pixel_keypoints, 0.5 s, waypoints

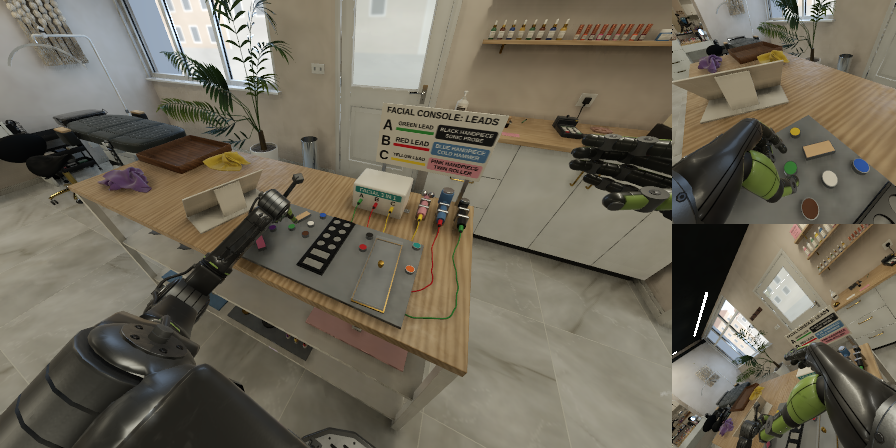R 286 -58 238, -87 -23 43, 47 -65 60, 96, tips 15 -12 123, 21 106 124, 4 106 125, -13 107 122, -28 104 102. L -163 -23 788, 32 42 85, 75 43 -50, 22, tips 15 -20 124, 16 -72 125, 6 -43 74, -10 -40 66, -21 -39 59. Base. Camera 571, 0 -76 -65

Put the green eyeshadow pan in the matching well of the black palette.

R907444500782464500754382500 L434470523458499517448489523t500502500i500497500m500500501r499500500l500500501 B500500500
